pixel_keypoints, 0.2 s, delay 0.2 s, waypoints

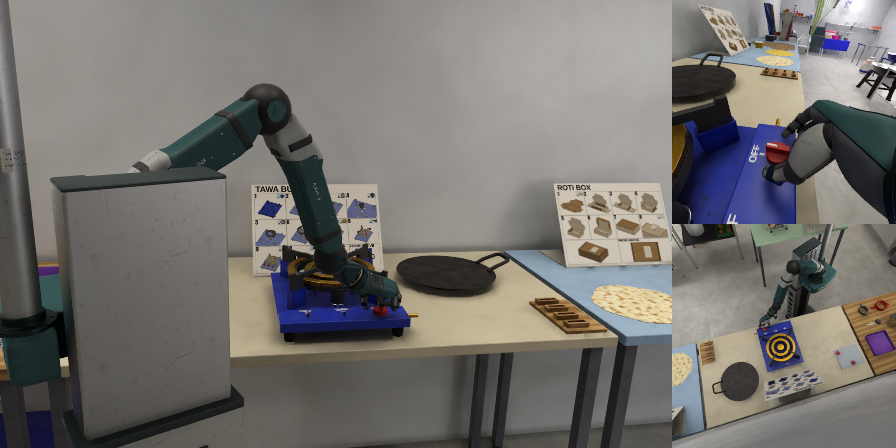R 110 202 1439, 4 65 76, 100 4 -8, 34, tips 15 13 124, 15 80 126, 6 43 74. Base. Camera 1464, 3 -97 -26

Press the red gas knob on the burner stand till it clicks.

R547562511534617495553616502t501501500i500501500m499500500
